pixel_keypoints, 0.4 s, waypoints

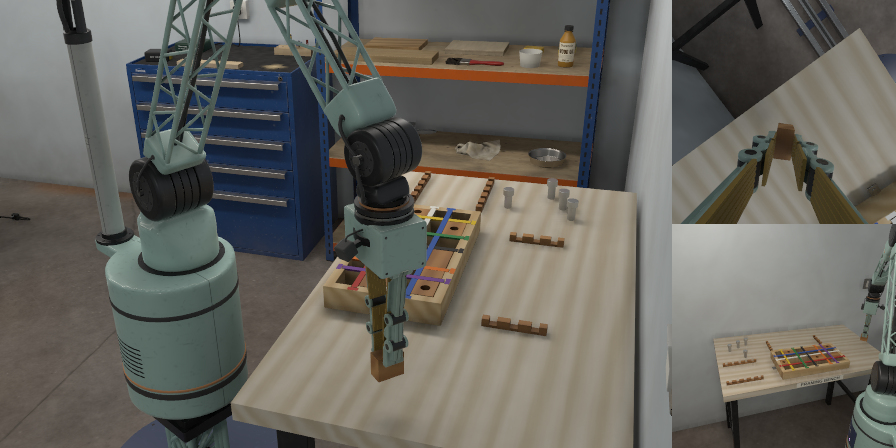R 84 199 1251, 5 90 43, -44 -37 82, 25. Base. Camera 1682, -4 -90 -44

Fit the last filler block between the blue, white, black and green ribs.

R559519565564614572556606554 B500500500
